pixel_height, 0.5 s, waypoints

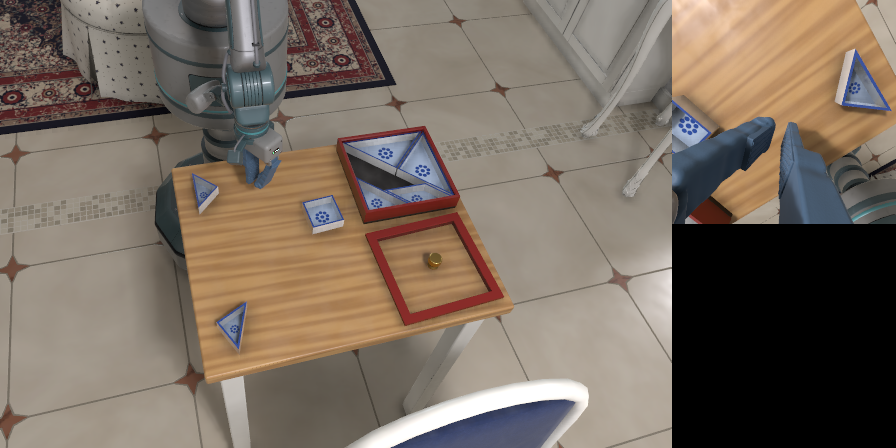R -83 937 773, 1 100 0, -78 1 63, 12. Base. Camera 1007, 8 81 58, 100 -9 0

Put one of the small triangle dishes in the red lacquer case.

R207184049500481501500
